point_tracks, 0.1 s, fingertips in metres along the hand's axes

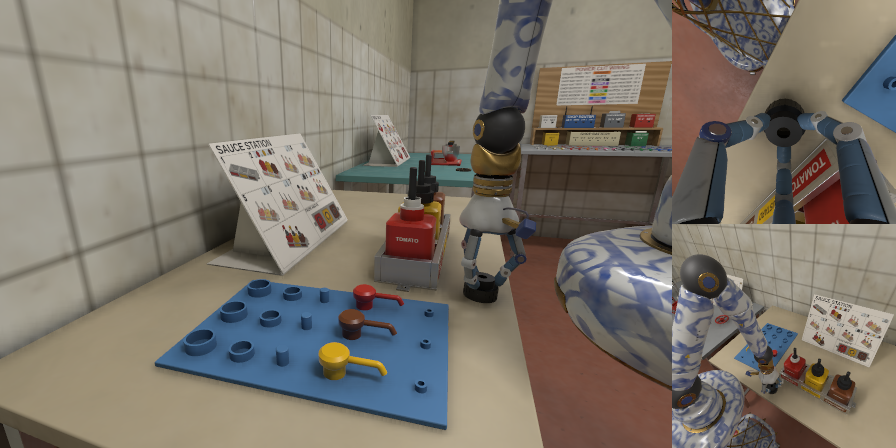R 258 92 640, 2 96 29, -95 -8 30, 35, tips 0 -26 146, 22 13 147, -21 12 146. Base. Camera 314, -2 -96 -29
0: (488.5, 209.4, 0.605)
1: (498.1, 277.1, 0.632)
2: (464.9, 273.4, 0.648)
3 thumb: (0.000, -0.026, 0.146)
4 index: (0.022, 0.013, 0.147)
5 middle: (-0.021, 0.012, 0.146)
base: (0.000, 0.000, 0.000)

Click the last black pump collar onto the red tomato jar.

0: (488.6, 208.3, 0.605)
1: (493.5, 275.6, 0.633)
2: (469.4, 273.0, 0.645)
3 thumb: (0.000, -0.005, 0.137)
4 index: (-0.003, -0.002, 0.132)
5 middle: (0.002, -0.002, 0.132)
